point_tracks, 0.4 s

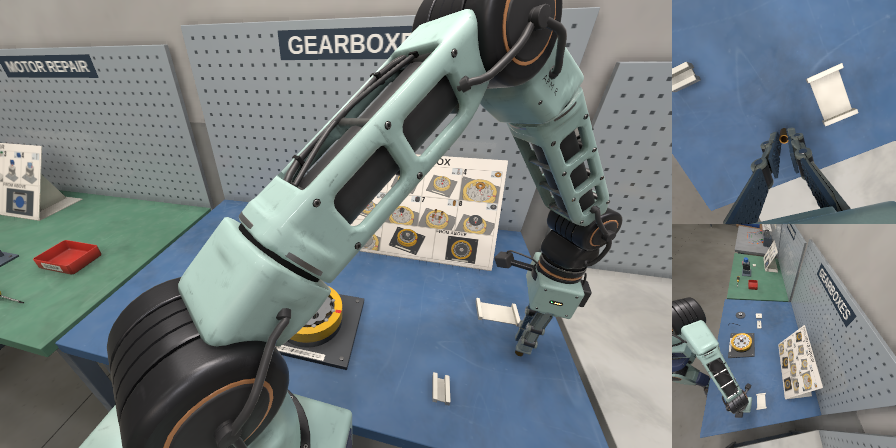R 378 231 614, 3 84 54, 40 -51 76, 14. Base. Camera 584, -3 -84 -54
0: (544.8, 295.9, 0.548)
1: (524.8, 345.3, 0.601)
2: (523.6, 331.9, 0.626)
base: (0.000, 0.000, 0.000)

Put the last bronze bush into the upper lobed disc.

0: (547.7, 289.8, 0.540)
1: (527.0, 339.1, 0.595)
2: (526.0, 328.4, 0.616)
